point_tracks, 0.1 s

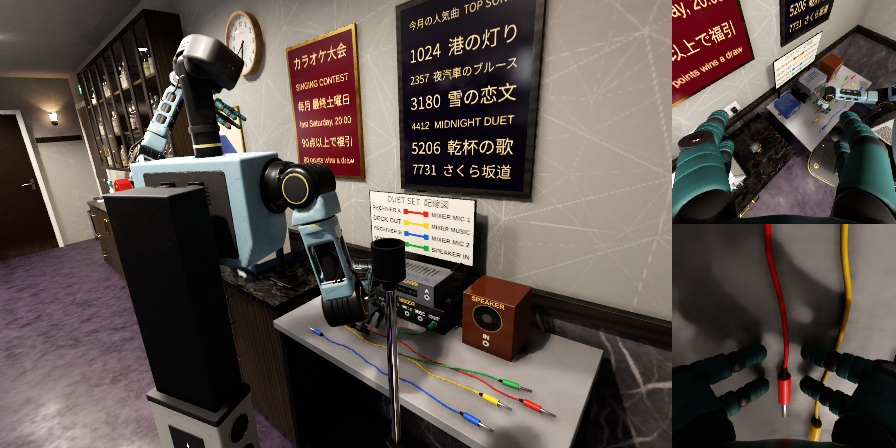R 106 353 1112, 8 96 28, -71 25 -66, 28, tips 19 -22 109, 19 22 109, -19 23 109, -19 -22 109. L -360 -366 1209, 81 57 18, 1 28 -96, 112, tips 19 66 131, 19 -66 131, -19 -66 131, -19 66 131. Base. Camera 651, -8 -96 -28
0: (365.1, 297.5, 1.078)
1: (371.7, 326.8, 1.128)
2: (362.3, 333.5, 1.096)
3: (0.019, -0.022, 0.109)
4: (0.019, 0.022, 0.109)
5: (-0.019, 0.023, 0.109)
6: (-0.019, -0.022, 0.109)
10: (205.5, 99.9, 1.188)
11: (229.4, 120.8, 1.146)
12: (239.4, 121.2, 1.272)
13: (0.019, 0.066, 0.131)
14: (0.019, -0.066, 0.131)
15: (-0.019, -0.066, 0.131)
16: (-0.019, 0.066, 0.131)
base: (0.000, 0.000, 0.000)

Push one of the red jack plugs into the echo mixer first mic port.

0: (365.3, 299.1, 1.079)
1: (371.1, 328.8, 1.126)
2: (363.4, 334.3, 1.100)
3: (0.019, -0.017, 0.109)
4: (0.019, 0.017, 0.109)
5: (-0.019, 0.018, 0.109)
6: (-0.019, -0.017, 0.109)
10: (205.4, 99.9, 1.188)
11: (229.3, 120.7, 1.146)
12: (239.3, 121.2, 1.272)
